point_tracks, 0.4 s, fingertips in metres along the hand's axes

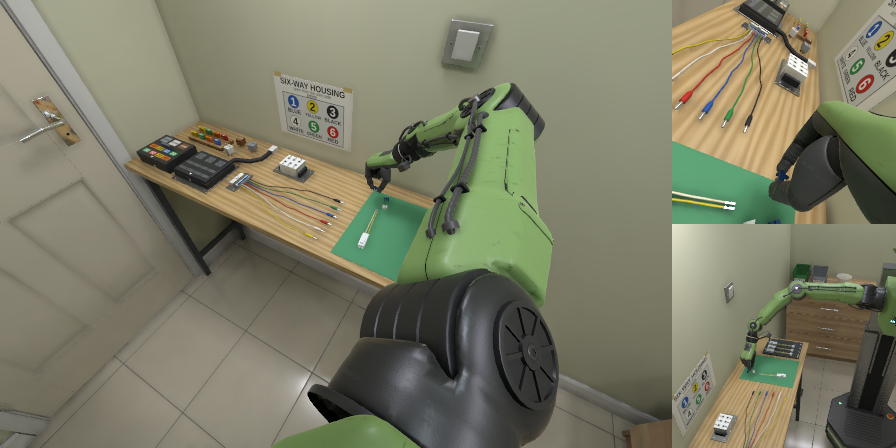R 122 -114 865, -1 68 74, -78 -47 42, 3, tips 15 34 124, 16 59 125, 7 45 63, -10 42 56. Head -55 48. Camera 1444, 0 -67 -74
0: (379.6, 152.1, 0.777)
1: (378.0, 187.4, 0.860)
2: (371.7, 184.3, 0.870)
3 thumb: (0.015, 0.034, 0.124)
4 index: (0.016, 0.059, 0.125)
5 middle: (0.007, 0.045, 0.063)
6 ring: (-0.010, 0.042, 0.056)
head: (-0.961, 0.839)

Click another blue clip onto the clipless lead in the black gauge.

0: (381.5, 138.4, 0.742)
1: (379.4, 176.2, 0.827)
2: (373.7, 173.5, 0.835)
3 thumb: (0.017, 0.045, 0.121)
4 index: (0.017, 0.048, 0.121)
5 middle: (0.007, 0.044, 0.063)
